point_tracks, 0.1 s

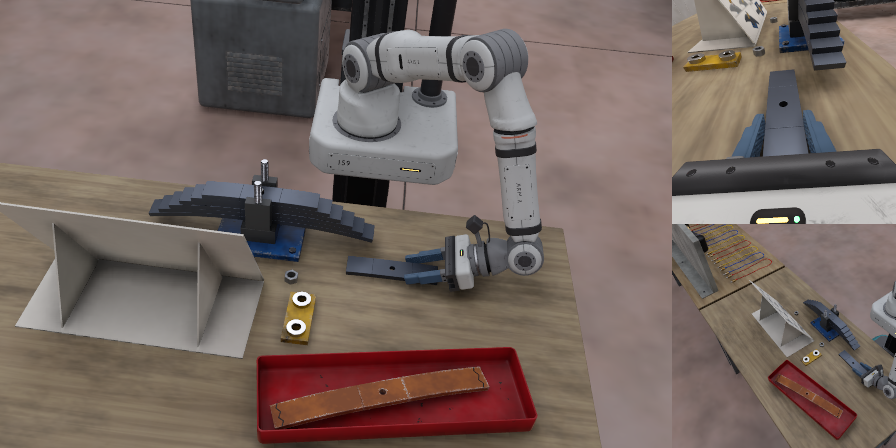R 152 91 1469, -95 16 28, 11 -66 74, 45. Base. Camera 1059, 6 -74 -67
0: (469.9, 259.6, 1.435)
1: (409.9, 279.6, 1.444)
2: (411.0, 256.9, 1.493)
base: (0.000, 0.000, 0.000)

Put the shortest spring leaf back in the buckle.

0: (472.3, 251.2, 1.420)
1: (411.6, 269.5, 1.433)
2: (412.5, 250.3, 1.474)
